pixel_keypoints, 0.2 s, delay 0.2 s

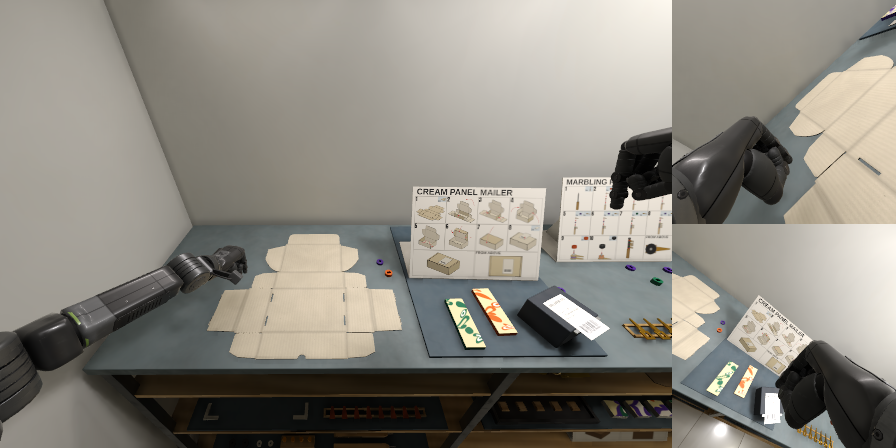R 431 -33 389, 0 82 58, 0 -58 82, 0, tips 21 44 80, 17 48 125, 6 43 74, -10 40 66, -22 39 60. L -286 145 797, 7 59 80, -21 80 -57, 0, tips 21 -44 80, 17 -48 125, 6 -44 74, -10 -40 66, -22 -39 60. Base. Head 0 35. Camera 650, 0 -82 -57

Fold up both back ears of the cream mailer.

R842342499t500500500i500500500m500500500r500500500l500500500 L390542510404573510407565510t500500500i500500500m500500500r500500500l500500500 B500500500
